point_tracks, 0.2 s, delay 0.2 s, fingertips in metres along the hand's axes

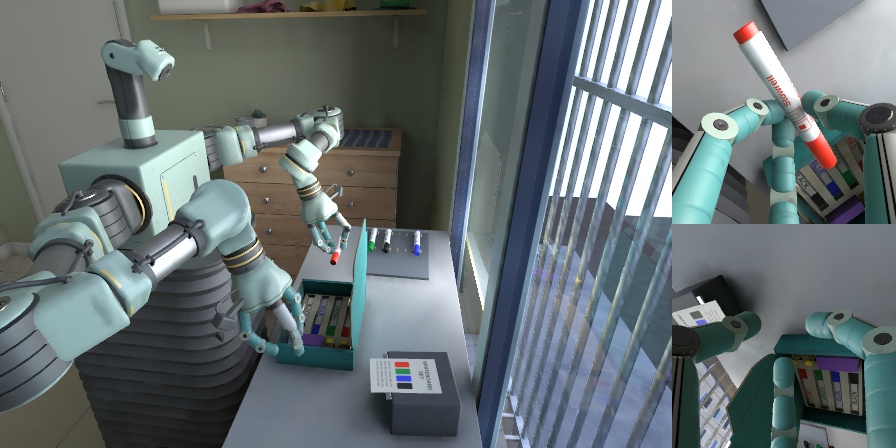R -76 187 688, 36 86 36, -54 -12 83, 39, tips 0 -28 146, 24 14 146, -24 14 146. L -6 59 1102, 35 86 37, 92 -25 -30, 10, tips 0 23 147, 6 -4 147, -6 -4 146. Base. Camera 626, -2 -90 -44
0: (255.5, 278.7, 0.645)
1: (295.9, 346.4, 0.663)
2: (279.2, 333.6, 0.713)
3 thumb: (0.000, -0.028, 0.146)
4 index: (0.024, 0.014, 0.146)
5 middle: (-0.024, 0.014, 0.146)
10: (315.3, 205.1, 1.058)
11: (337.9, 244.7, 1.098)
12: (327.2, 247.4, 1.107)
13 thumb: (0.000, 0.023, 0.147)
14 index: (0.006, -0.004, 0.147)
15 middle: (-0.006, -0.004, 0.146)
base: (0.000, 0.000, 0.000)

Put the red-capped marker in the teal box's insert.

0: (255.4, 279.2, 0.644)
1: (296.0, 346.9, 0.663)
2: (279.2, 333.9, 0.712)
10: (295.7, 227.3, 0.966)
11: (325.5, 267.7, 1.000)
12: (318.3, 270.6, 1.007)
13 thumb: (0.000, 0.016, 0.144)
14 index: (-0.001, 0.001, 0.142)
15 middle: (0.000, 0.000, 0.142)
